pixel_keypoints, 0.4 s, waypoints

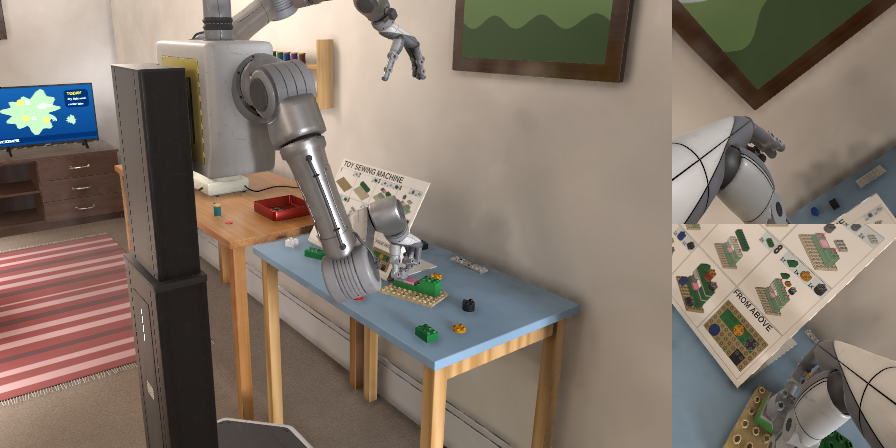R 184 138 1671, 1 95 31, 61 -25 75, 14, tips 16 29 121, 18 70 122, 7 48 68, -11 47 60. L 190 -414 1702, 0 95 31, -83 17 -53, 104, tips 9 10 133, 25 -112 135, 6 -113 135, -11 -113 131. Base. Camera 687, -1 -95 -31

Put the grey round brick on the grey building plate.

R566518502563581505567578499t502522493i504480492m500500500r500499500 L568210500 B500500500
